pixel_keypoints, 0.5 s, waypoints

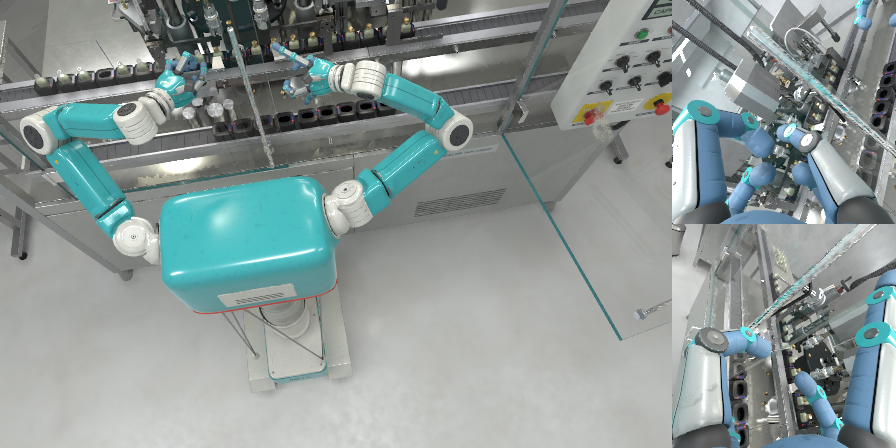R -113 -358 1198, -87 -19 46, 37 -86 35, 33, tips 0 -23 111, 93 0 112, 0 23 111, -94 0 111. L -308 -362 1140, 51 -71 48, 85 51 -15, 6, tips 0 0 123, 19 0 91, 0 -20 91, -19 0 91. Camera 2317, -4 -40 -92

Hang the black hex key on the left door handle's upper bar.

done
